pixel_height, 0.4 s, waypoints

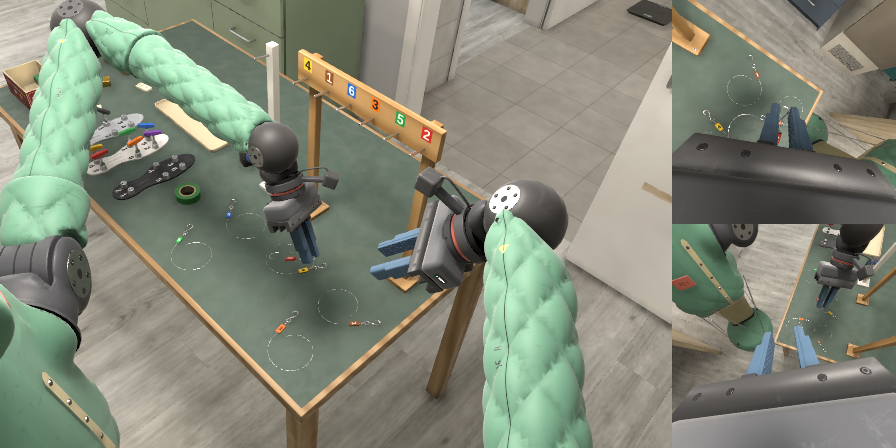R 96 586 518, -64 70 30, 29 -14 95, 29. L -8 802 718, 33 87 -37, -46 -20 -86, 14. Camera 1006, 4 71 70, 100 -5 0

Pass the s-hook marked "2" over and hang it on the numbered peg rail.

R380244388516525549497 L335225301469507458487
